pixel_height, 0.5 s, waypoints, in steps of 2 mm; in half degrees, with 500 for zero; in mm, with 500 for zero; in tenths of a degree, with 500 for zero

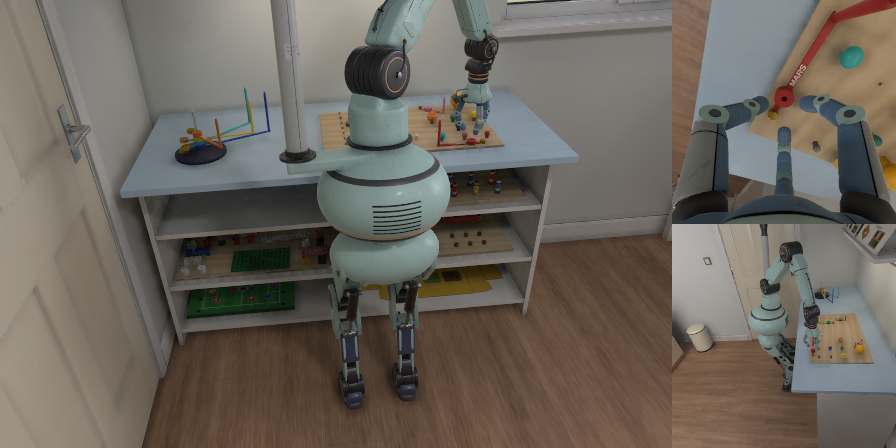R 405 689 1607, 0 100 0, -8 0 100, 41, tips 0 -28 146, 25 14 147, -24 15 146. Base. Camera 1536, -3 54 84, 100 5 0

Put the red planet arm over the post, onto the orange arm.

R471138403t500501500i500499500m500499500
